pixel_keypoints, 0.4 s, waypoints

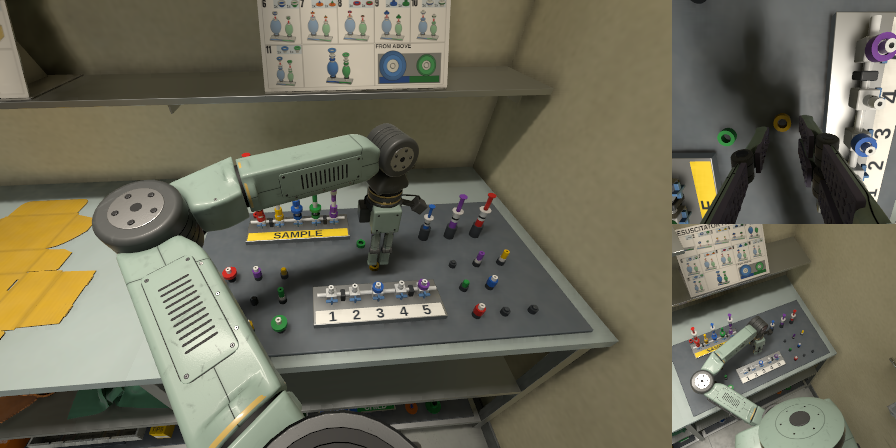R 91 60 625, 0 75 67, 7 66 -74, 31. Base. Camera 536, 0 -74 -67

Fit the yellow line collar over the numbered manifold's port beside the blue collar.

R543493538536539533540563535 B500500500
